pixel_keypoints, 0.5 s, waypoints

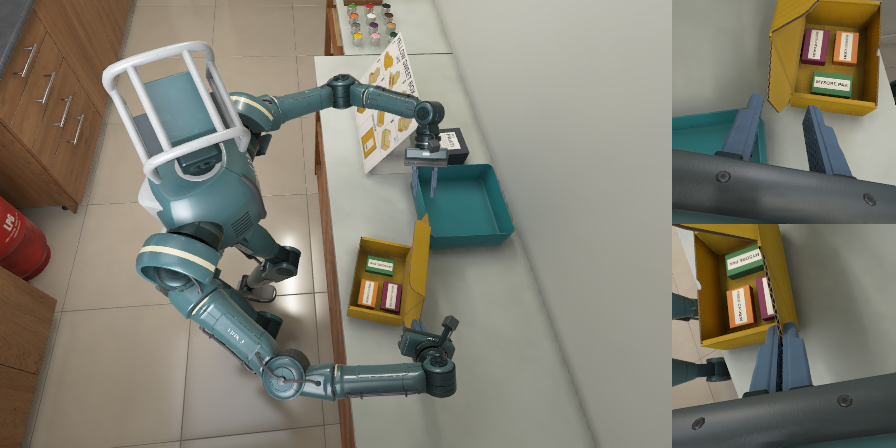R 198 248 977, -1 -23 97, 97 25 7, 2. L 240 -87 1096, -1 96 28, -97 -8 24, 36. Base. Camera 1142, 6 -49 -87

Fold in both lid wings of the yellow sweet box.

R591689500576649501583651500 L603416519580473515598481530 B500500500
